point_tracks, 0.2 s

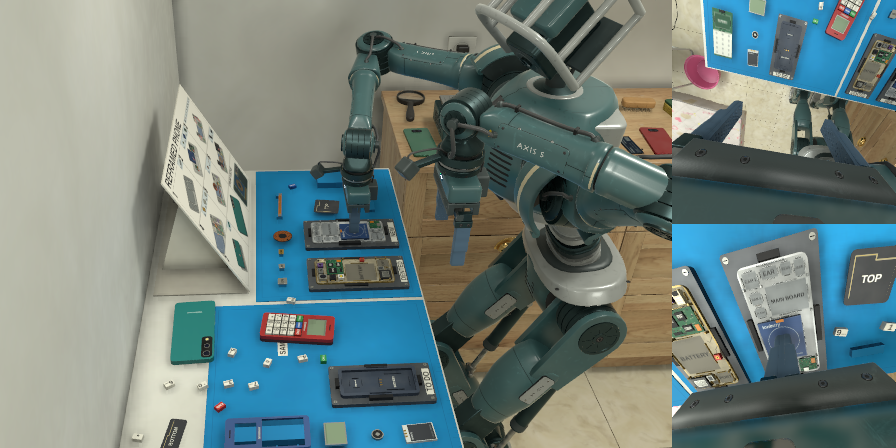R 40 5 1747, -3 82 57, -9 -57 81, 0. L 177 16 1232, -3 82 57, -8 -57 82, 110. Base. Camera 1032, 3 -82 -57
0: (355.6, 179.1, 1.678)
1: (353.6, 228.0, 1.739)
2: (352.6, 222.8, 1.755)
10: (457.7, 167.0, 1.163)
11: (440.6, 210.0, 1.285)
12: (457.3, 258.8, 1.179)
base: (0.000, 0.000, 0.000)

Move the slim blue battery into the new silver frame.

0: (354.7, 176.5, 1.669)
1: (352.8, 225.7, 1.730)
2: (352.3, 220.4, 1.746)
10: (457.6, 167.0, 1.163)
11: (440.5, 210.0, 1.285)
12: (457.2, 258.8, 1.178)
